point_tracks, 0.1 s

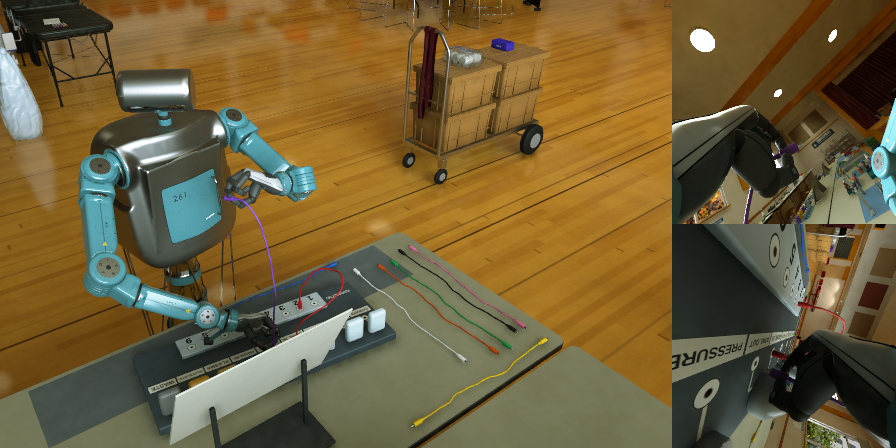R -169 341 1665, 72 69 -7, 51 -46 73, 1, tips 18 34 106, 19 55 108, 6 45 62. L -270 -58 1479, -70 67 -25, 34 62 71, 2, tips 18 -34 106, 19 -56 107, 6 -45 63. Base. Camera 1244, 0 -85 -53
0: (245.6, 313.6, 1.673)
1: (273.5, 345.4, 1.657)
2: (277.8, 341.0, 1.672)
3: (0.018, 0.034, 0.106)
4: (0.019, 0.055, 0.108)
5: (0.006, 0.045, 0.062)
10: (262.6, 169.2, 1.509)
11: (229.9, 202.7, 1.486)
12: (225.9, 197.2, 1.471)
13: (0.018, -0.034, 0.106)
14: (0.019, -0.056, 0.107)
15: (0.006, -0.045, 0.063)
base: (0.000, 0.000, 0.000)

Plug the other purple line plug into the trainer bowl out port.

0: (245.7, 313.6, 1.673)
1: (273.6, 345.3, 1.657)
2: (277.7, 341.0, 1.672)
3: (0.020, 0.048, 0.099)
4: (0.022, 0.041, 0.099)
10: (262.6, 169.2, 1.509)
11: (229.8, 202.5, 1.486)
12: (226.1, 197.4, 1.472)
13: (0.019, -0.041, 0.103)
14: (0.020, -0.049, 0.103)
15: (0.006, -0.046, 0.063)
